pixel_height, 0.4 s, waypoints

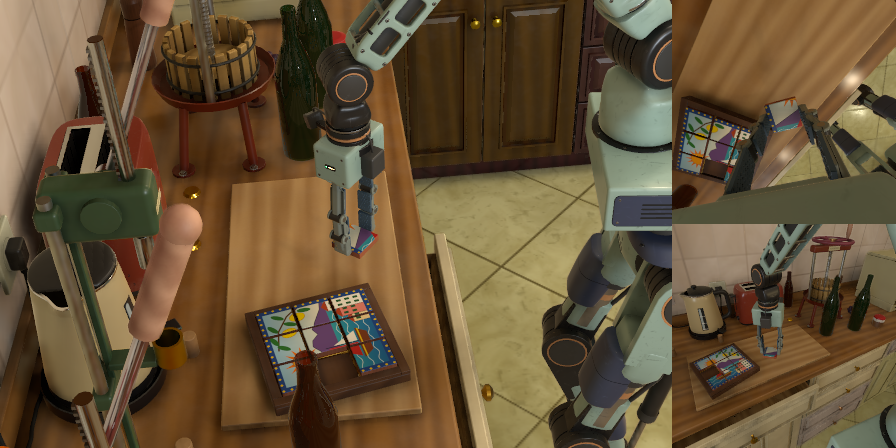R -43 1002 1244, -1 100 4, 58 -3 81, 51. Base. Camera 1100, -4 62 78, 100 7 0

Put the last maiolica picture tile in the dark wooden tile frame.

R343280098503448498492 B500500500
